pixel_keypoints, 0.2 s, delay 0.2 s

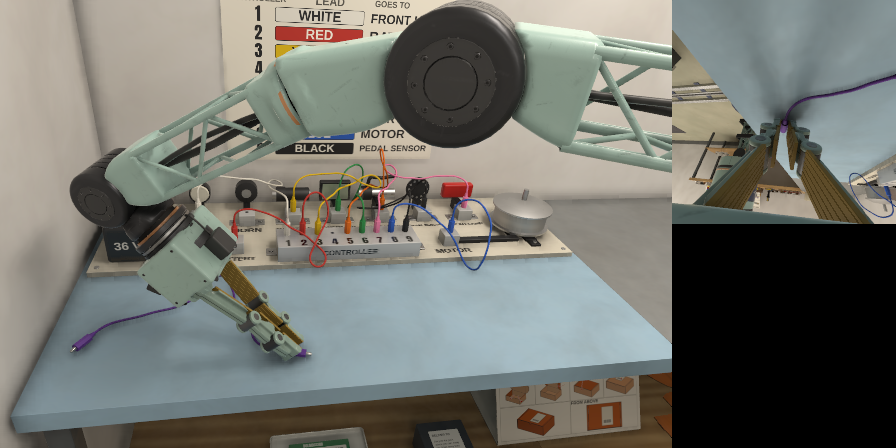R -79 184 763, 66 69 30, 11 -48 87, 12. Base. Camera 1414, 6 -87 -49

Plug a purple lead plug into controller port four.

R395589491448671499450657486 B500500500
